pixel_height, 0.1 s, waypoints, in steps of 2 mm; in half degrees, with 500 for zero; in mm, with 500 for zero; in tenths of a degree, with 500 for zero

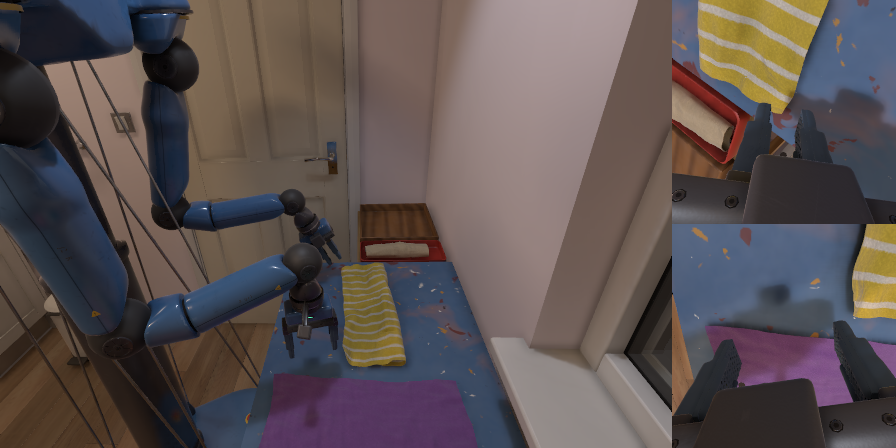R -80 607 547, 0 100 0, 98 0 20, 84. L -38 614 898, 47 88 4, -87 47 -15, 24. Base. Camera 1504, -2 48 87, 100 5 0

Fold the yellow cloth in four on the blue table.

R312345448499500502500 L340260449488465513511 B500500500
